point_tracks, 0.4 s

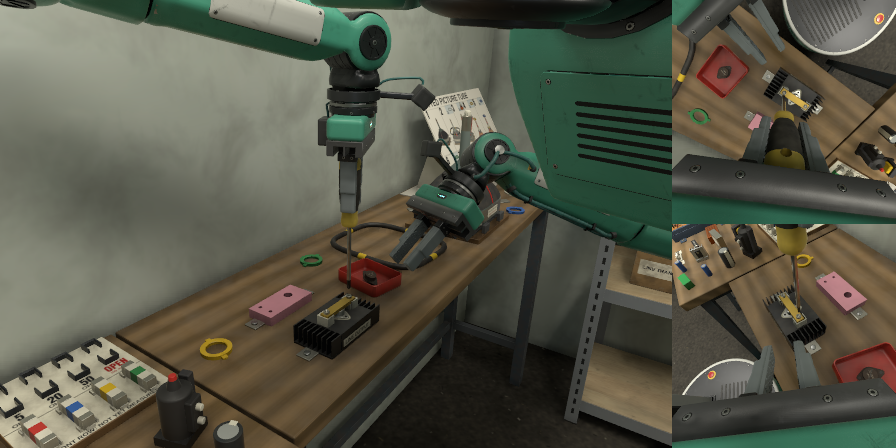R 106 51 744, -65 74 -16, -53 -29 80, 24. L 21 -35 689, -1 93 36, -21 35 -91, 31. Camera 414, 0 -94 -35
0: (452.6, 198.8, 0.763)
1: (413.7, 261.6, 0.726)
2: (395.4, 251.7, 0.761)
10: (352.1, 112.3, 0.646)
11: (346.5, 204.2, 0.665)
12: (353.3, 193.3, 0.712)

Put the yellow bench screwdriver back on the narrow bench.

0: (452.5, 198.9, 0.763)
1: (413.8, 261.8, 0.726)
2: (395.4, 251.9, 0.761)
10: (352.2, 103.4, 0.641)
11: (352.2, 192.8, 0.675)
12: (348.3, 188.7, 0.693)
